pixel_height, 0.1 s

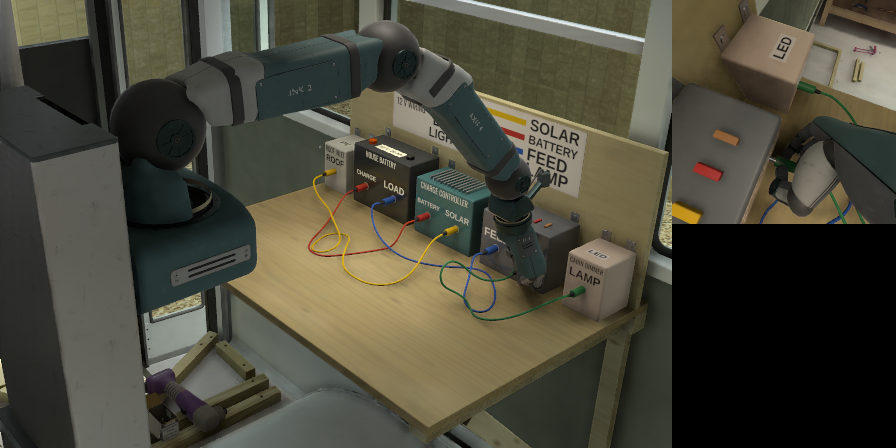R 345 770 1387, -3 73 68, 41 63 -66, 2, tips 17 35 105, 19 58 107, 7 45 62. Base. Camera 806, 0 44 90, 100 -1 0

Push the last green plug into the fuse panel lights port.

R519270037500500500498t503513494i502488493m500500500 B500500500
